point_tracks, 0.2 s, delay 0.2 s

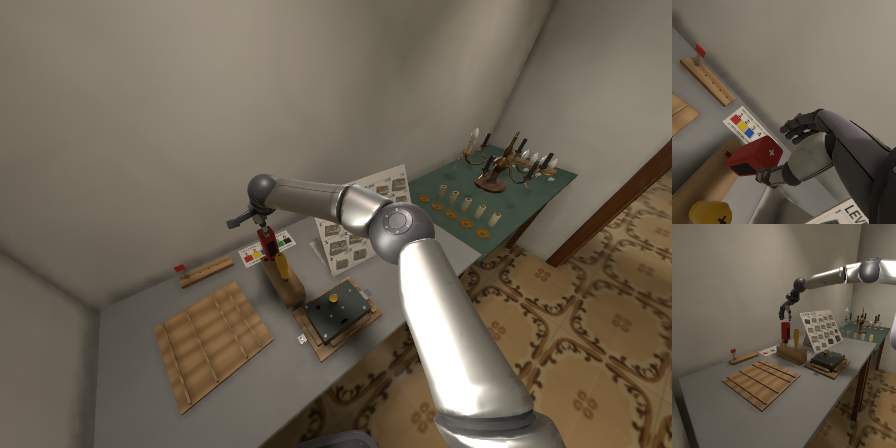R -212 9 643, 0 73 68, -56 -57 60, 58, tips 13 4 105, 17 74 105, 4 75 105, -10 75 102. Base. Camera 1512, 0 -73 -68
0: (250.0, 191.6, 0.561)
1: (266.1, 234.2, 0.619)
2: (256.3, 218.6, 0.666)
3: (0.013, 0.004, 0.105)
4: (0.017, 0.074, 0.105)
5: (0.004, 0.075, 0.105)
6: (-0.010, 0.075, 0.102)
base: (0.000, 0.000, 0.000)

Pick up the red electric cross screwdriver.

0: (253.4, 201.8, 0.587)
1: (269.2, 241.5, 0.646)
2: (258.1, 226.5, 0.691)
4: (0.017, 0.075, 0.105)
5: (0.003, 0.076, 0.105)
